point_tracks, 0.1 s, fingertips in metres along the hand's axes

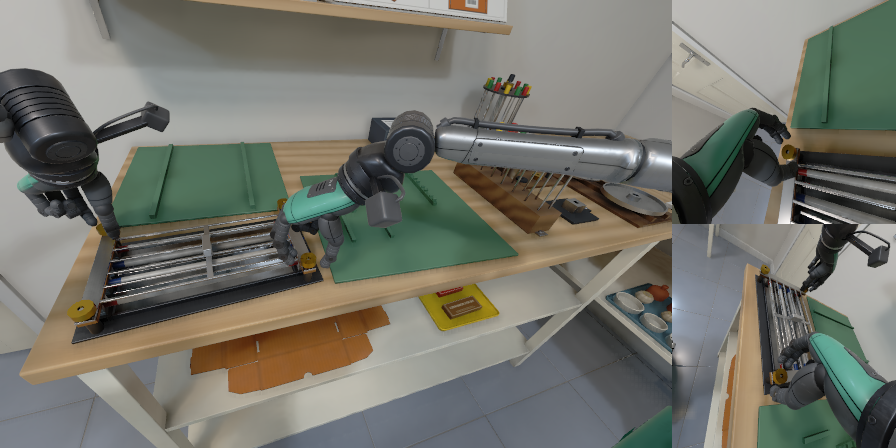R -43 50 423, -9 77 63, -98 -18 8, 37, tips 15 20 125, 23 72 125, 7 73 125, -10 40 66, -21 39 60. L -358 -2 434, -10 76 64, 80 44 -41, 37, tips 15 -21 124, 24 -72 125, 6 -73 125, -10 -40 66, -21 -39 59. Base. Head -22 25. Camera 1185, 10 -77 -63
0: (309.2, 188.8, 0.347)
1: (325.2, 259.8, 0.421)
2: (288.3, 252.6, 0.426)
3 thumb: (0.015, 0.020, 0.125)
4 index: (0.023, 0.072, 0.125)
5 middle: (0.007, 0.073, 0.125)
6 ring: (-0.010, 0.040, 0.066)
7 little: (-0.021, 0.039, 0.060)
10: (62.5, 149.7, 0.357)
11: (111.8, 230.3, 0.422)
12: (94.7, 214.0, 0.445)
13 thumb: (0.015, -0.021, 0.124)
14 index: (0.024, -0.072, 0.125)
15 middle: (0.006, -0.073, 0.125)
16 ring: (-0.010, -0.040, 0.066)
17 little: (-0.021, -0.039, 0.059)
base: (0.000, 0.000, 0.000)
head: (-0.392, 0.436)

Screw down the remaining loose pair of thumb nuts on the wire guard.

0: (308.9, 188.3, 0.348)
1: (325.1, 253.6, 0.431)
2: (287.6, 258.6, 0.416)
3 thumb: (0.015, 0.020, 0.124)
10: (63.5, 149.8, 0.358)
11: (119.8, 225.9, 0.432)
12: (86.3, 218.6, 0.437)
15 middle: (0.006, -0.072, 0.125)
17 little: (-0.021, -0.039, 0.060)
head: (-0.389, 0.435)
